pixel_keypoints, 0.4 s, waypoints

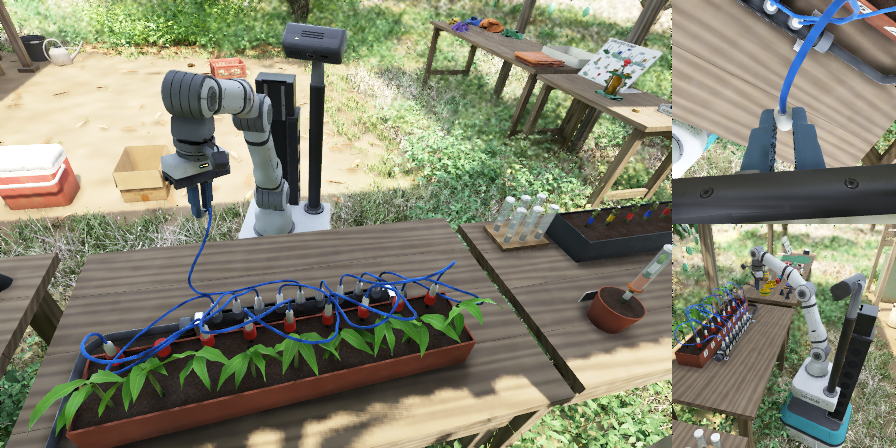R -269 -30 692, -14 81 57, -65 36 -67, 13. Base. Camera 726, 6 -77 -64

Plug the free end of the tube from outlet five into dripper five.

R336435400363530355352537367 B500500500
